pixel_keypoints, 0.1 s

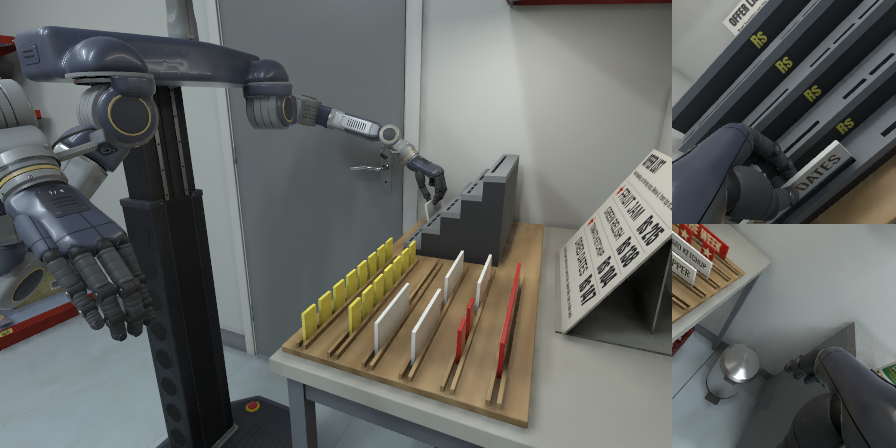R -252 90 429, 3 96 29, 88 11 -46, 96, tips 15 -12 123, 21 106 124, 4 106 125, -13 107 122, -28 104 102. L 294 -73 1180, 20 95 24, -81 2 59, 1, tips 15 -38 125, 24 -55 125, 6 -53 125, -10 -43 56, -22 -42 51. Base. Camera 378, -3 -96 -29

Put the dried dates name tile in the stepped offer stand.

R250463500243605500307637500 L593407497595465497598465501t501485495i499505498m500508496r500500500l500500500 B500500500
